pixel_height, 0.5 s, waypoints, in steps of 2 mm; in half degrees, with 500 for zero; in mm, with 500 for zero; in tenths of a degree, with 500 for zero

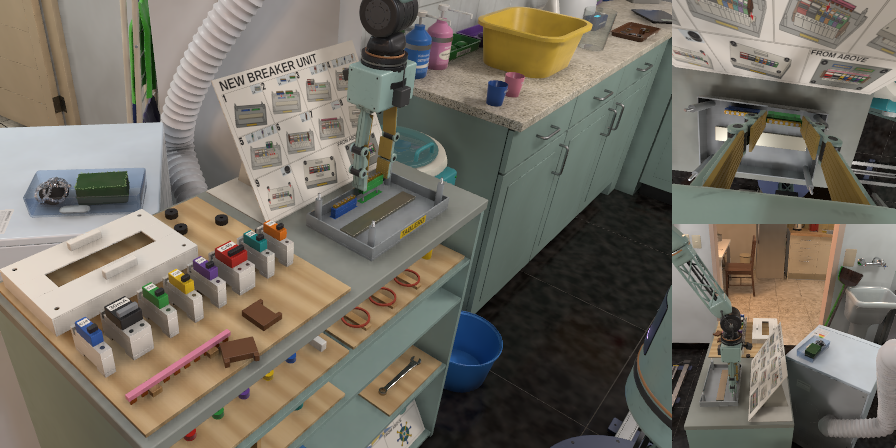R 113 609 1130, 0 100 0, 66 0 75, 68. Base. Camera 1511, 3 55 83, 100 -6 0

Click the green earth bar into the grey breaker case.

R370181438501500500486 B500499500
